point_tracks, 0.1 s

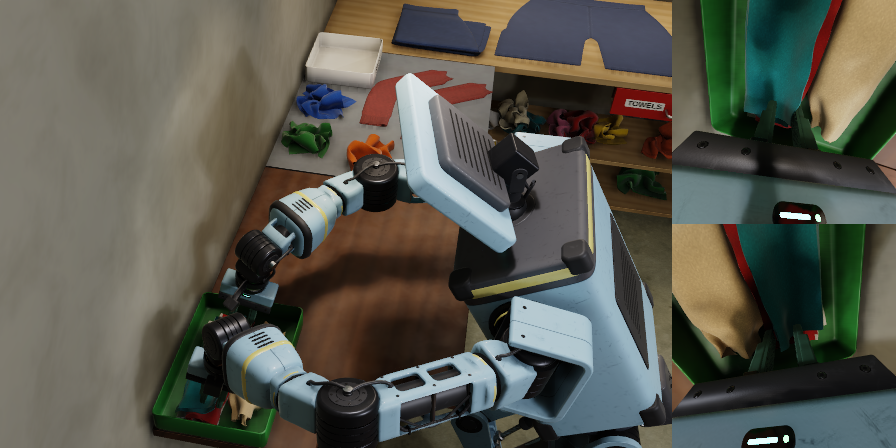R -203 208 1778, -24 73 64, -95 -31 -1, 26. L -241 340 1627, -23 68 70, 95 30 2, 22. Base. Camera 1387, 3 -75 -67
0: (249.6, 282.3, 1.701)
1: (249.8, 324.0, 1.778)
2: (229.2, 317.4, 1.777)
10: (219.8, 363.0, 1.543)
11: (221.7, 400.7, 1.628)
12: (201.1, 394.2, 1.627)
base: (0.000, 0.000, 0.000)

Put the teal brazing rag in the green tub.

0: (250.0, 282.5, 1.700)
1: (250.2, 324.2, 1.778)
2: (229.6, 317.6, 1.777)
10: (219.8, 363.0, 1.543)
11: (221.8, 400.7, 1.627)
12: (201.2, 394.2, 1.626)
